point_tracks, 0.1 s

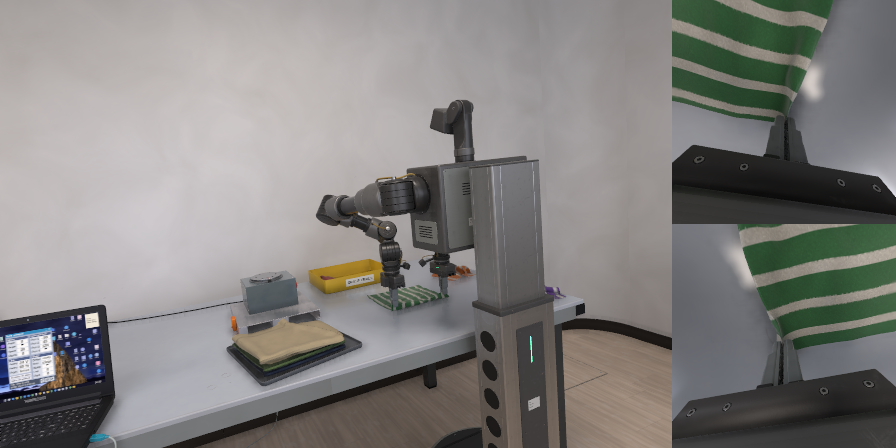R 449 279 1628, 11 99 12, -39 -7 92, 3. L 231 313 1540, 11 99 12, 39 7 -92, 3. Base. Camera 545, -11 -99 -12
0: (440.8, 261.8, 1.614)
1: (444.7, 290.6, 1.618)
2: (441.2, 289.4, 1.639)
10: (390.8, 272.8, 1.526)
11: (395.2, 303.2, 1.529)
12: (392.1, 301.7, 1.550)
base: (0.000, 0.000, 0.000)

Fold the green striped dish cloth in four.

0: (439.5, 263.4, 1.624)
1: (443.5, 292.0, 1.627)
2: (439.8, 290.7, 1.649)
10: (389.6, 274.5, 1.533)
11: (394.2, 304.8, 1.536)
12: (390.8, 303.1, 1.559)
